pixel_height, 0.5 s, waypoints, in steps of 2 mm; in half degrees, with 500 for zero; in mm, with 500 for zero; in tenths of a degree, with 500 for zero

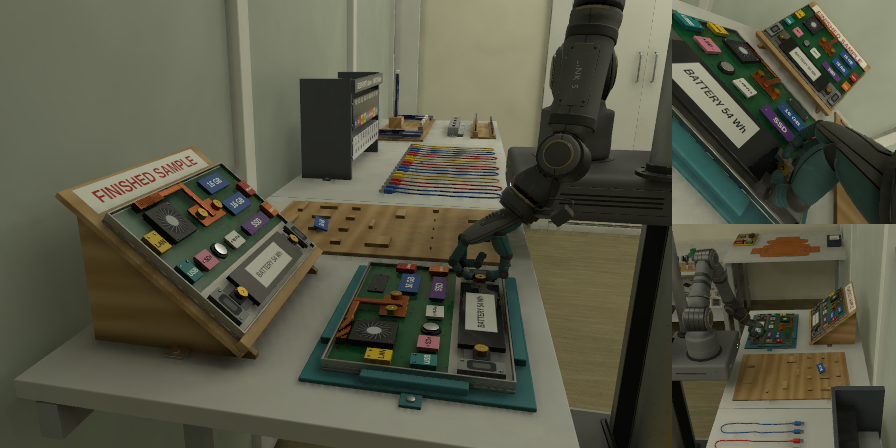R 215 339 790, 0 100 -3, -98 0 18, 11, tips 14 23 90, 15 55 92, 6 37 62. Base. Camera 1124, 0 30 95, 100 1 0

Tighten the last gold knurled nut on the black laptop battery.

R478280392503507499501t500500500i500500500m500500501 B500500500
